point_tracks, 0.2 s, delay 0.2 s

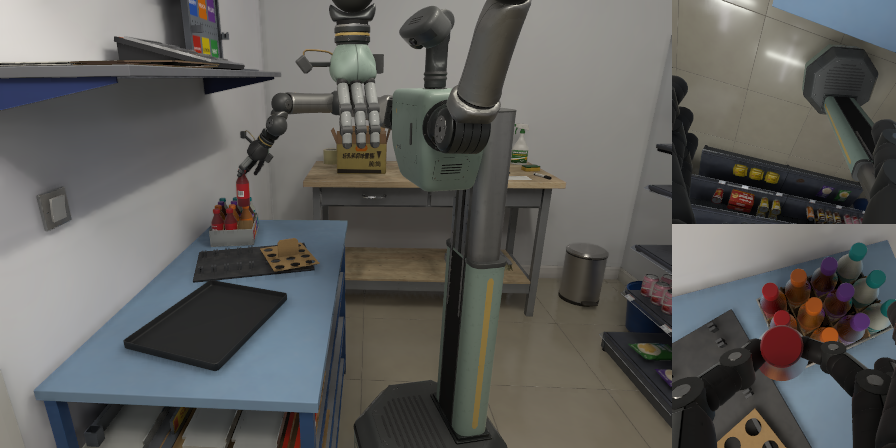R -355 -198 1646, -61 68 42, 27 -32 91, 18, tips 0 -20 144, 23 78 145, 0 15 146, -23 77 145. L 29 -162 768, 1 95 32, -16 -31 94, 126, tips 0 76 145, 23 -74 147, 0 -74 147, -23 -74 147. Base. Camera 636, -1 -95 -32
0: (258.9, 147.8, 1.596)
1: (239.9, 172.4, 1.629)
2: (244.5, 170.3, 1.663)
3: (0.000, -0.020, 0.144)
4: (0.023, 0.078, 0.145)
5: (0.000, 0.015, 0.146)
6: (-0.023, 0.077, 0.145)
10: (351.3, 60.3, 0.729)
11: (343.8, 127.8, 0.836)
12: (360.1, 137.5, 0.700)
13: (0.000, 0.076, 0.145)
14: (0.023, -0.074, 0.147)
15: (0.000, -0.074, 0.147)
16: (-0.023, -0.074, 0.147)
base: (0.000, 0.000, 0.000)

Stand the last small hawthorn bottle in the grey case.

0: (259.6, 158.7, 1.624)
1: (241.7, 181.9, 1.666)
2: (244.7, 180.5, 1.687)
3: (0.000, -0.005, 0.138)
5: (0.000, -0.007, 0.135)
10: (351.6, 60.3, 0.729)
11: (344.0, 127.7, 0.836)
12: (360.4, 137.5, 0.699)
